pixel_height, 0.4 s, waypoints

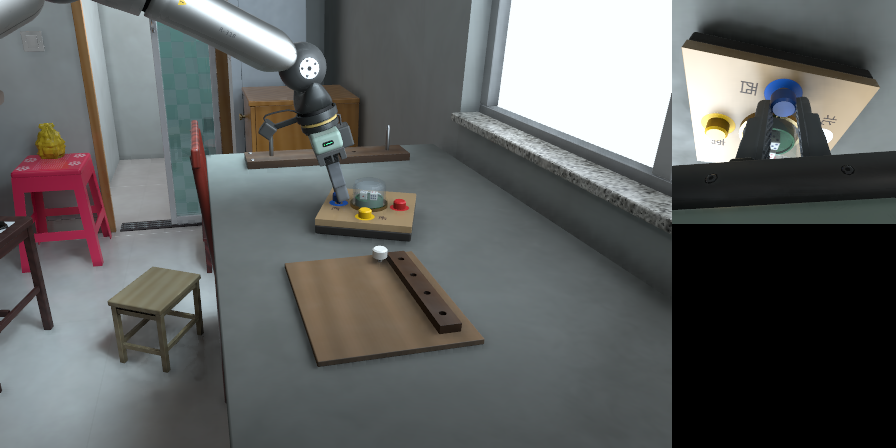R 13 331 921, 29 95 5, -16 0 99, 20. Base. Camera 383, 1 39 92, 100 -1 0

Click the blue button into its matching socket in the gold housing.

R340201032500500500490
